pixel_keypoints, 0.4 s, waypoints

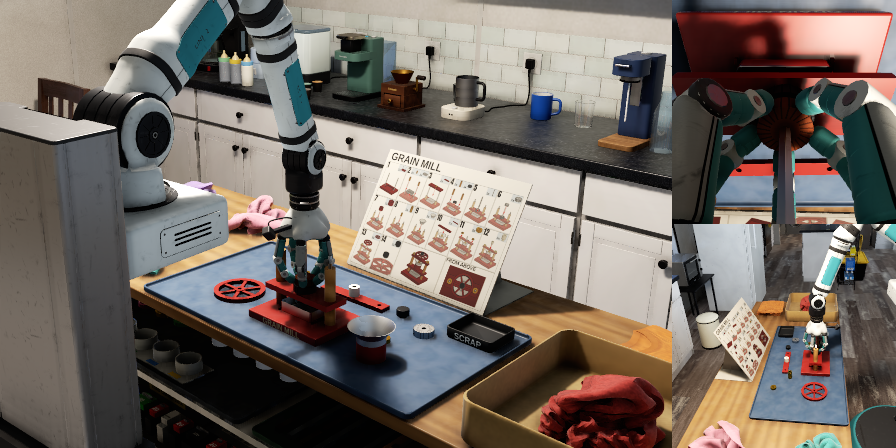R -63 105 1762, 0 94 34, 13 -33 93, 38, tips 0 -26 147, 26 -8 147, 16 22 147, -16 22 147, -24 -8 147. Base. Camera 804, 0 -94 -34

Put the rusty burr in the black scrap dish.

R468487499467575503470564495t500511496i487504494m492489494r508489494l514505493
